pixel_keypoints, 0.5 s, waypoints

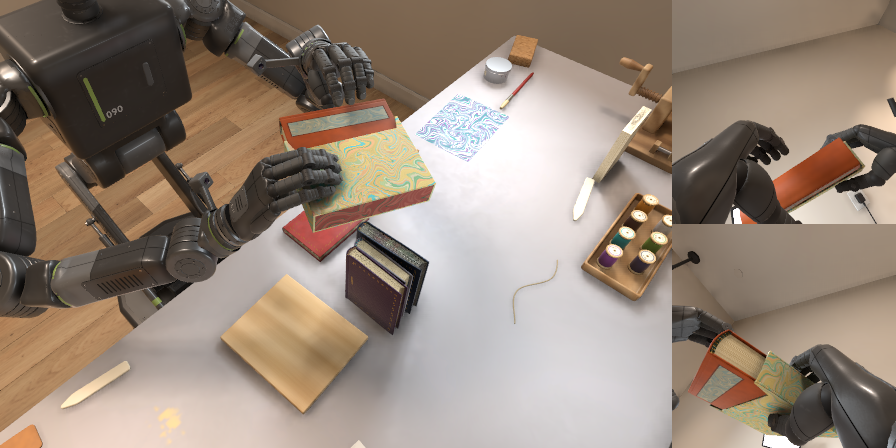R -11 -67 620, 96 -20 19, 7 -50 -86, 33, tips 13 20 124, 20 67 125, 4 69 125, -12 69 122, -27 70 109. L 4 -159 662, 26 91 -32, -11 36 93, 85, tips 15 20 119, 21 -80 125, 4 -81 125, -12 -82 122, -28 -85 109. Camera 1608, 0 -61 -80

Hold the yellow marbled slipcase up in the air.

R400448499490435488491410509t506542484i500481494m500491497r500494499l499496499 L482265528501382491505320523t500482506i500500500m500500500r500500500l500502500
